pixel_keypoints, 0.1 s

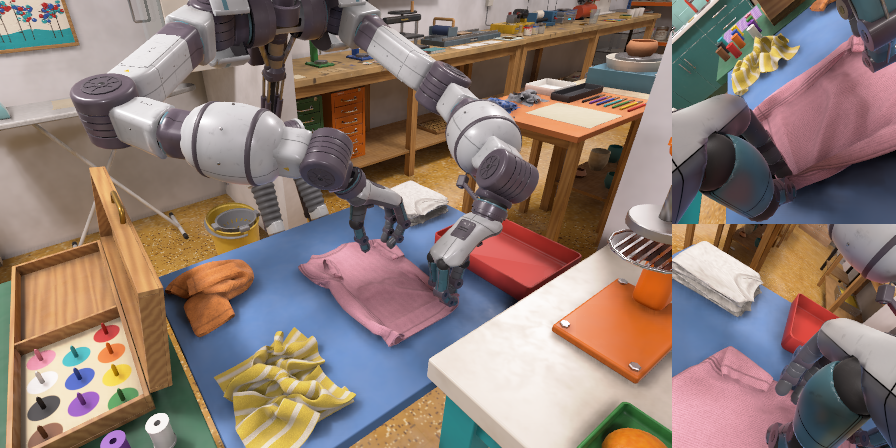R 88 36 895, 5 86 52, 89 -27 37, 33, tips 21 31 153, 30 85 155, 6 85 155. L 229 138 831, 8 88 47, 81 -33 48, 0, tips 22 -53 151, 25 -72 155, 6 -65 153. Base. Camera 585, -5 -86 -51

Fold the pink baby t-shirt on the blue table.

R542447531534523531551515528t500500500i500500500m500500500 L615524501t503471486i504525490m501507497
